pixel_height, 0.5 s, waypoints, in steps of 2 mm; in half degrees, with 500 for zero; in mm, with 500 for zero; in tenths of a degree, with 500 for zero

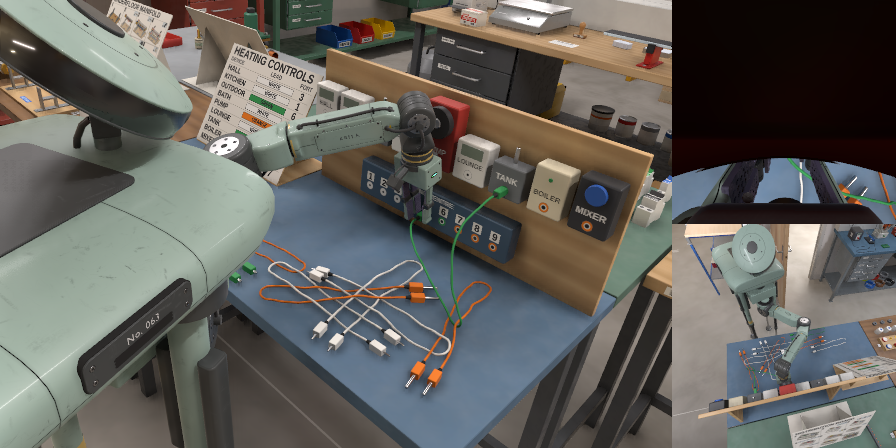R 215 622 1077, 18 97 18, 69 1 -72, 26. Base. Camera 1558, 3 52 85, 100 -5 0

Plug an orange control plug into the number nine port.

R410210482499518500500
